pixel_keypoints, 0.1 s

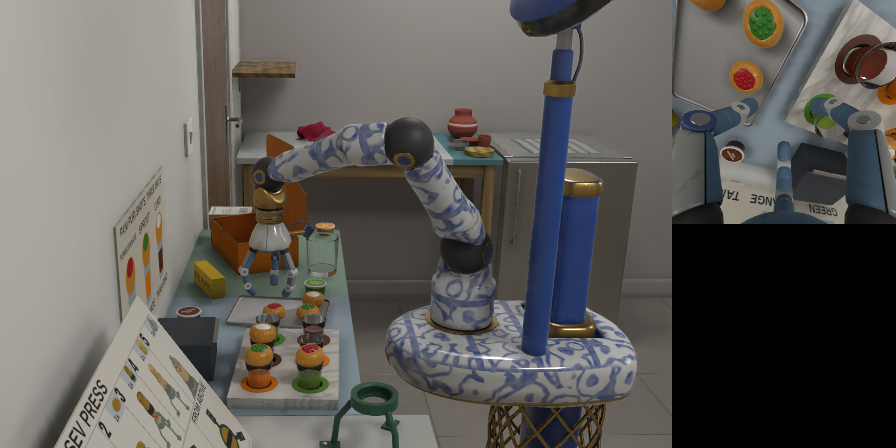R -143 136 1698, -1 96 28, -10 28 -95, 65, tips 0 -41 147, 35 20 147, -35 20 146. Base. Camera 747, 1 -95 -30

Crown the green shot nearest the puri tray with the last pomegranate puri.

R436517527440581528432604526t500500500i500500500m499501500
